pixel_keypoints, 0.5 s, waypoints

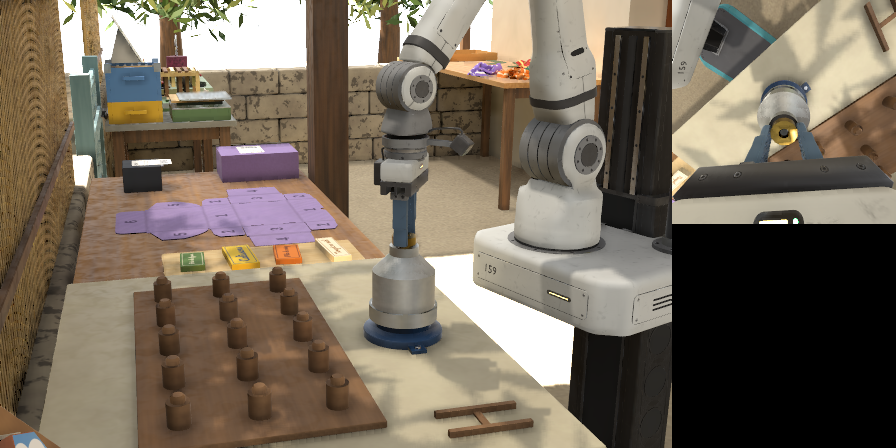R 104 16 1262, 1 96 27, -32 26 -91, 36. Camera 511, -1 -96 -27

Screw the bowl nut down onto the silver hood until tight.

R568399500580513482552515518
